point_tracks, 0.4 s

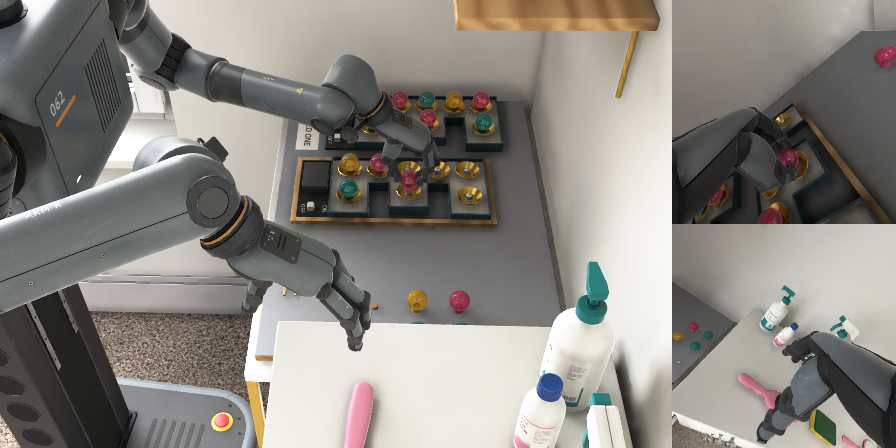R -34 92 871, 1 70 71, 99 10 -11, 96, tips 17 -13 122, 29 106 123, 6 107 125, -18 107 121. L 130 -87 1460, 3 70 72, -100 -1 6, 24, tips 17 -27 123, 25 -68 125, 6 -68 125, -14 -43 56. Camera 1850, -3 -70 -72
0: (297.9, 231.4, 0.785)
1: (250.4, 303.0, 0.878)
2: (356.7, 314.7, 0.864)
3: (0.017, -0.013, 0.122)
4: (0.029, 0.106, 0.123)
5: (0.006, 0.107, 0.125)
6: (-0.018, 0.107, 0.121)
10: (409.7, 122.2, 1.374)
11: (395.1, 174.5, 1.461)
12: (419.7, 174.8, 1.458)
13: (0.017, -0.027, 0.123)
14: (0.025, -0.068, 0.125)
15: (0.006, -0.068, 0.125)
16: (-0.014, -0.043, 0.056)

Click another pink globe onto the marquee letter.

0: (297.9, 231.5, 0.785)
1: (250.5, 303.1, 0.877)
2: (356.7, 314.7, 0.864)
4: (0.029, 0.106, 0.124)
10: (409.5, 127.1, 1.381)
11: (399.2, 178.8, 1.468)
12: (415.1, 179.0, 1.467)
13: (0.019, -0.042, 0.120)
14: (0.024, -0.060, 0.123)
15: (0.006, -0.060, 0.122)
16: (-0.013, -0.043, 0.056)
